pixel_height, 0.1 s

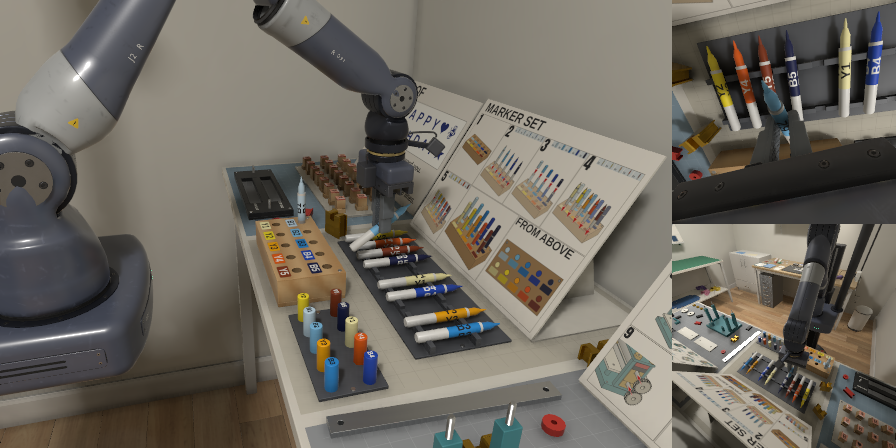R 86 354 805, 1 100 4, 40 3 -91, 14. Base. Camera 441, 1 41 91, 100 -2 0

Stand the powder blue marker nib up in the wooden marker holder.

R372213100508496484486 B500500500
